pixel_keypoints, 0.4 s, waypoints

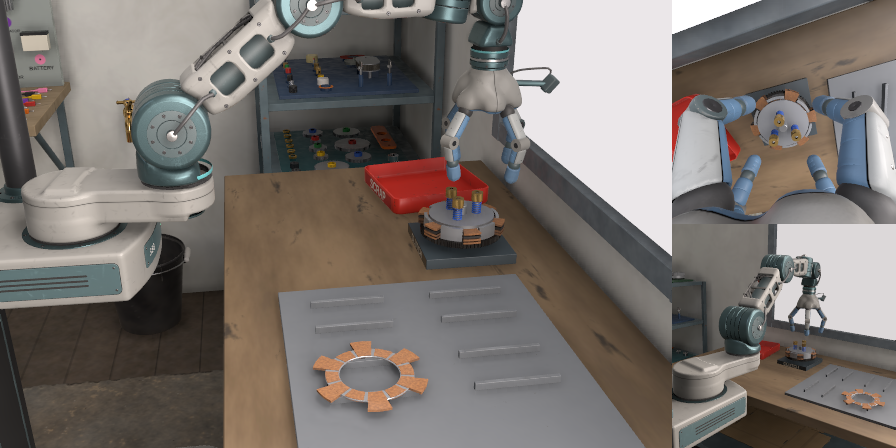R 241 -101 1257, 1 91 41, -80 25 -54, 105, tips 0 -62 157, 62 0 158, 0 62 158, -62 0 158. Base. Camera 582, -2 -91 -41

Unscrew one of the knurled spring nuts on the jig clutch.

R648303502659401495626418510t500522500i479500500m500479500r521500500 B500500500
